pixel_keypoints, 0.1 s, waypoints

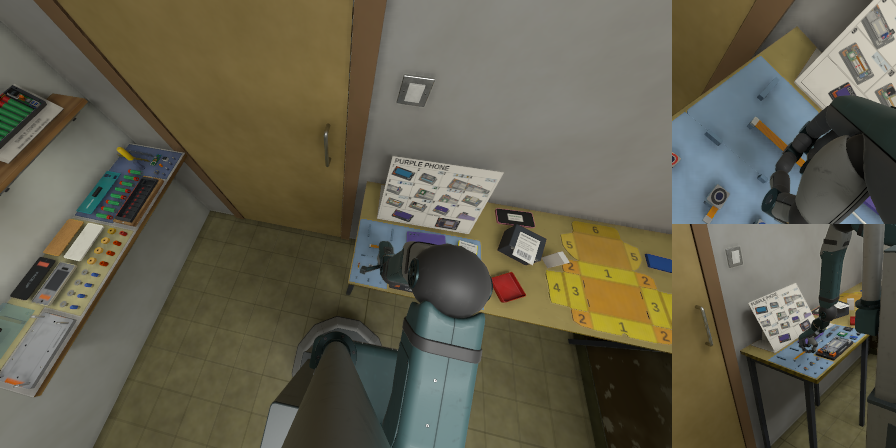R 176 135 892, -1 46 89, 20 -87 45, 0, tips 18 36 106, 19 51 108, 7 44 67. Base. Head 100 66. Camera 908, 0 -41 -91

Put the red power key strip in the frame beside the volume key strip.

R548532500542552500542545500t501504498i500497499m500500500 B516500500 E499500
